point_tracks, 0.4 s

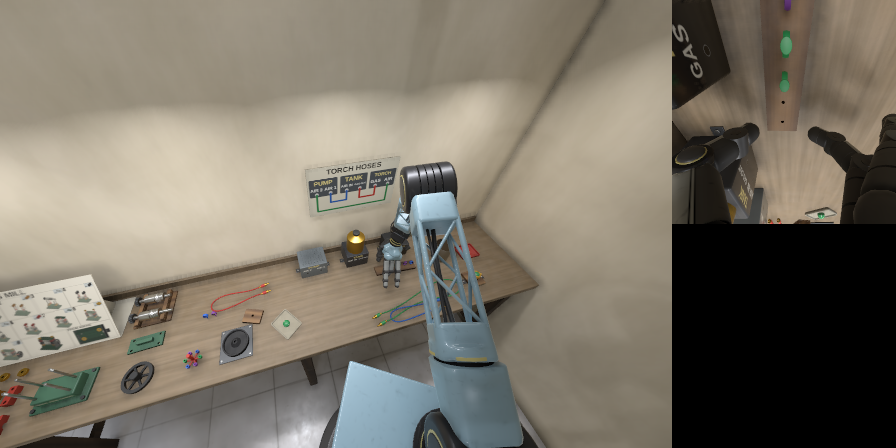R 238 217 1162, -22 73 64, 20 68 -71, 65, tips 0 -45 172, 30 124 158, 0 43 175, -30 122 160. Base. Head 15 45. Camera 1828, 0 -71 -71
0: (389.5, 249.7, 1.085)
1: (378.1, 258.4, 1.192)
2: (383.6, 271.6, 1.132)
3: (0.000, -0.045, 0.172)
4: (0.030, 0.124, 0.158)
5: (0.000, 0.043, 0.175)
6: (-0.030, 0.122, 0.160)
base: (0.000, 0.000, 0.000)
head: (0.269, 0.785)

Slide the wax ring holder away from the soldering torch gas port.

0: (388.2, 252.9, 1.106)
1: (377.2, 261.4, 1.212)
2: (382.4, 274.1, 1.154)
3: (0.000, -0.044, 0.169)
4: (0.030, 0.125, 0.156)
5: (0.000, 0.042, 0.171)
6: (-0.030, 0.125, 0.156)
